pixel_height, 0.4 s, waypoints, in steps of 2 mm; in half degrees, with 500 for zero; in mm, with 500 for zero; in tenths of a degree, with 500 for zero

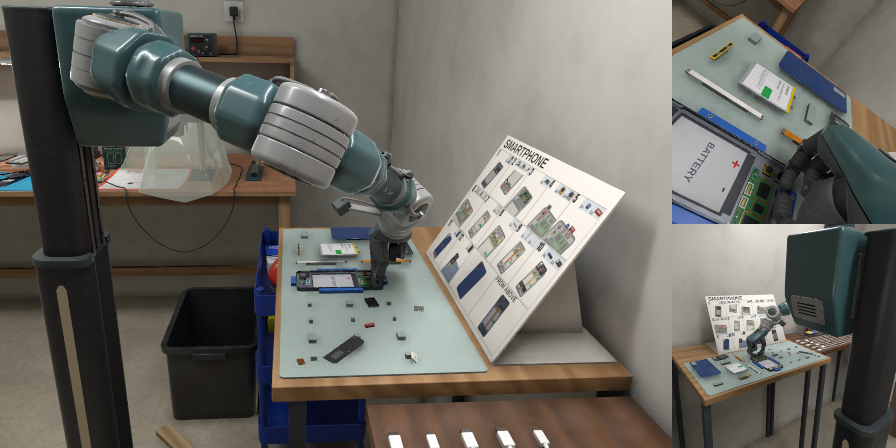R 89 445 956, -5 100 1, -3 -1 100, 0, tips 18 35 106, 19 54 108, 7 45 64, -10 42 58, -22 42 52. Base. Camera 1306, 1 33 94, 100 -2 0

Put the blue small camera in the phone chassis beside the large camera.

R376277429500500500500t500504498i501496498m500500500r500500500l501499501 B500500500
